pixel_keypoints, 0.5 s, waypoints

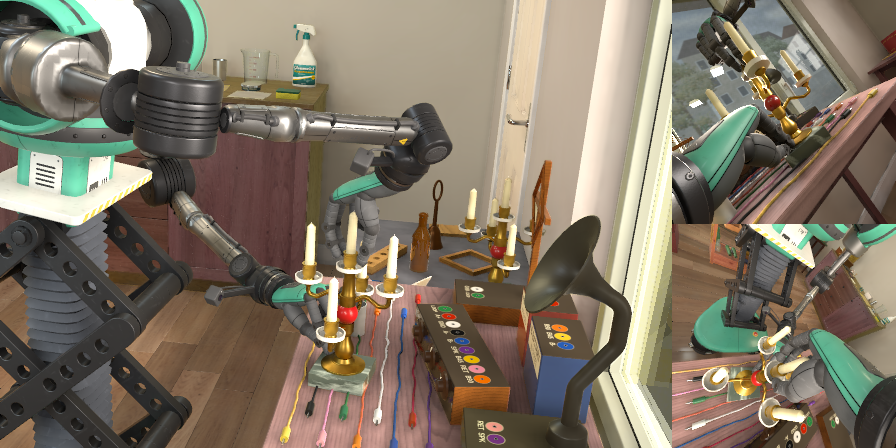R 22 41 1218, -5 94 33, -71 -27 65, 26, tips 15 26 124, 24 68 125, 7 67 125, -10 40 66, -22 39 60. L -10 190 1307, 50 81 -31, -49 55 67, 0, tips 13 -46 122, 23 -48 125, 5 -51 126, -10 -43 56, -22 -41 51. Base. Camera 703, 6 -94 -32

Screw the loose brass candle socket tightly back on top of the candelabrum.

R519422500527547504502537495t500500500r500500500l500500500 L456586500490686500496677500t503491497i499504498m500506496r500500500l500500500 B500500500
